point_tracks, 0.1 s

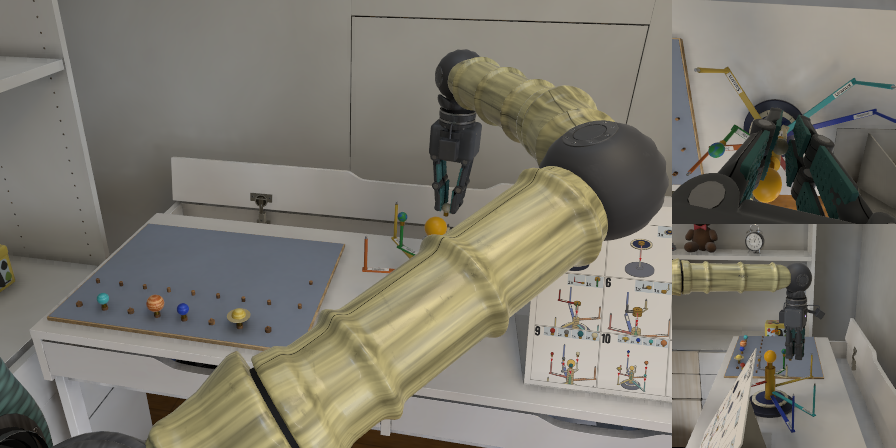R 213 -47 1112, 0 89 46, 90 20 -39, 16. Camera 669, 0 -89 -46
0: (454.4, 136.8, 1.057)
1: (439.3, 196.1, 1.119)
2: (457.9, 199.6, 1.105)

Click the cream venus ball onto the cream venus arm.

0: (454.7, 137.4, 1.056)
1: (443.9, 197.6, 1.114)
2: (454.3, 199.5, 1.107)
